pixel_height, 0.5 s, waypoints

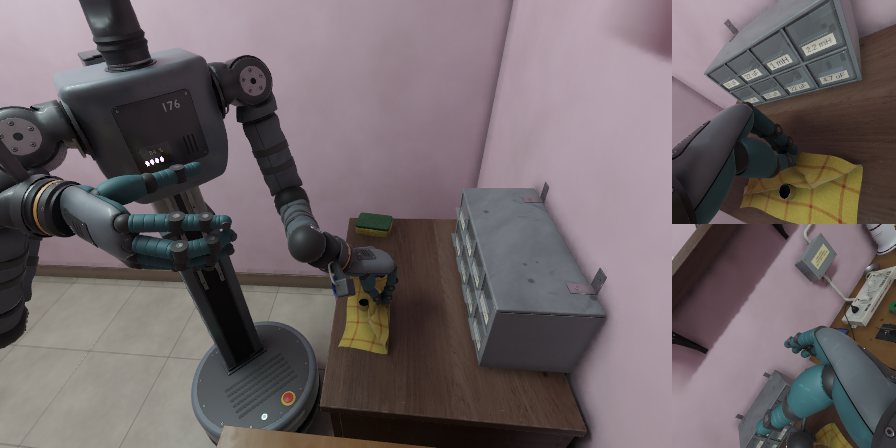R -157 198 318, 87 10 49, 48 10 -87, 96, tips 15 -12 123, 21 106 124, 4 106 125, -13 107 122, -28 104 102. L 50 558 469, 14 99 1, -91 13 -40, 0, tips 15 -39 126, 24 -49 125, 8 -51 127, -10 -42 56, -22 -42 51. Camera 642, -5 61 79, 100 8 0

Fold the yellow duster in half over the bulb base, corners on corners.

R204195444500500500500 L361298092505534484500t501483494i498506498m498508496r500499500l500500500
